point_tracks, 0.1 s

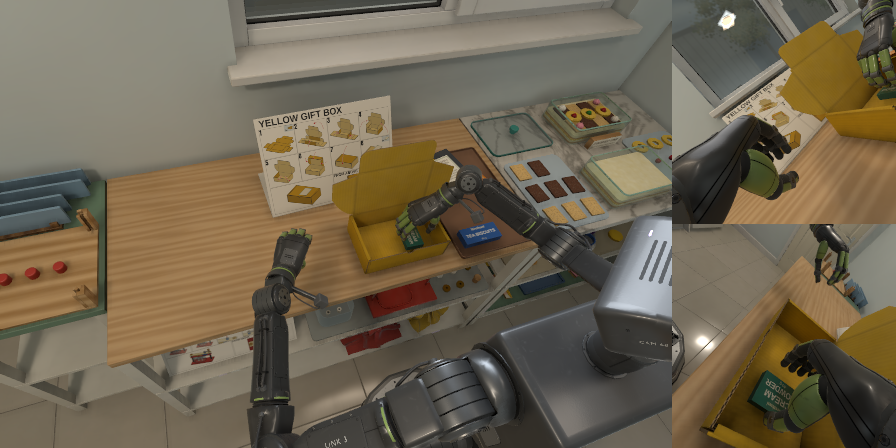R 237 27 1132, -8 56 82, -95 20 -23, 67, tips 15 6 125, 21 88 126, 4 88 125, -13 88 122, -27 87 110. L -84 67 1004, 7 2 100, -22 97 0, 25, tips 15 -27 125, 22 -67 125, 4 -67 126, -13 -67 121, -27 -70 109. Base. Camera 980, 7 -57 -82
0: (426.5, 207.8, 1.034)
1: (428.6, 229.0, 1.142)
2: (401.9, 235.1, 1.122)
3: (0.015, 0.006, 0.125)
4: (0.021, 0.088, 0.126)
5: (0.004, 0.088, 0.125)
6: (-0.013, 0.088, 0.122)
7: (-0.027, 0.087, 0.110)
10: (294.9, 251.5, 0.884)
11: (301.0, 257.2, 1.004)
12: (304.9, 240.4, 1.004)
13: (0.015, -0.027, 0.125)
14: (0.022, -0.067, 0.125)
15: (0.004, -0.067, 0.126)
16: (-0.013, -0.067, 0.121)
17: (-0.027, -0.070, 0.109)
base: (0.000, 0.000, 0.000)

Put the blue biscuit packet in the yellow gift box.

0: (436.4, 199.1, 1.007)
1: (438.7, 224.2, 1.110)
2: (409.6, 225.9, 1.099)
6: (-0.013, 0.089, 0.122)
7: (-0.028, 0.090, 0.108)
10: (295.0, 251.5, 0.884)
11: (301.1, 257.2, 1.003)
12: (305.0, 240.5, 1.003)
